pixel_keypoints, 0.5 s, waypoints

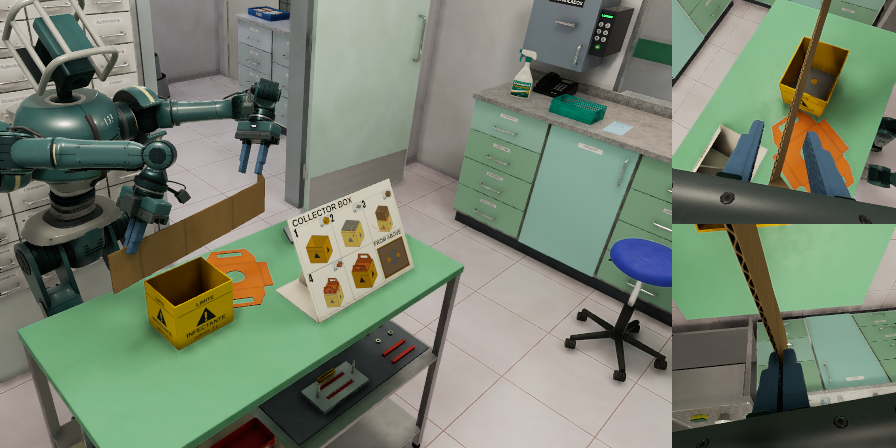R -437 50 1195, -34 93 12, 81 35 -46, 2. L -219 -142 1444, -19 98 -11, -87 -11 48, 41. Base. Camera 1001, 7 -85 -52

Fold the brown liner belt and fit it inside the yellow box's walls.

R312455500293531499297535501 L424361505404424502420426497 B500500500
